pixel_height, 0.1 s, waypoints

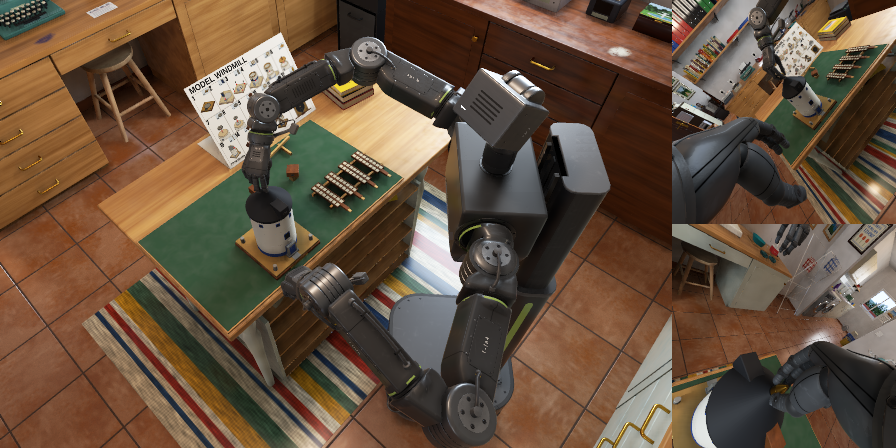R -218 950 852, -2 100 0, -23 0 -97, 9, tips 12 28 105, 20 49 105, 5 50 105, -8 35 50, -18 34 45. L -88 884 486, -2 100 -1, 57 0 -82, 50, tips 12 -8 105, 20 -70 105, 5 -71 106, -8 -34 55, -18 -33 50. Base. Camera 1226, -3 80 60, 100 3 0

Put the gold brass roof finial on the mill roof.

R263179296500500500508t500495500i500505500m500505500r500500501l500500500 L307296341500500500499t500499500i500500500m500501499r500500499l501500499 B500500500
